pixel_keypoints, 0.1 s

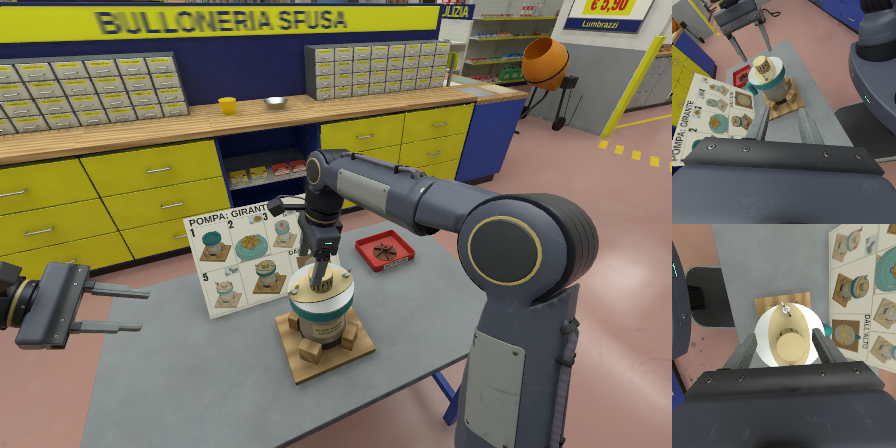R -56 87 626, -22 80 55, -36 -59 72, 80. L -318 137 470, 81 23 55, 9 86 -50, 40. Camera 739, 0 -80 -60

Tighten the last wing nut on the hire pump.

R504487506490580497479530500 L200617500297656500306599500
